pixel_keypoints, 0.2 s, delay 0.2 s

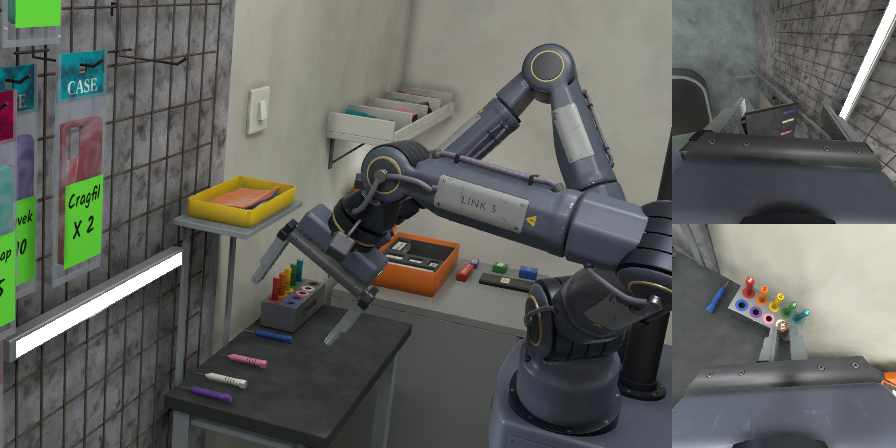R 0 49 1828, -73 55 40, -6 -64 76, 14. L -48 101 1152, -54 72 44, -77 -63 11, 110. Base. Camera 713, 10 -95 -28

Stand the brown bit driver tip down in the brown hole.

R538480514494534514496524513 L512516500422568500500667500 B500500500
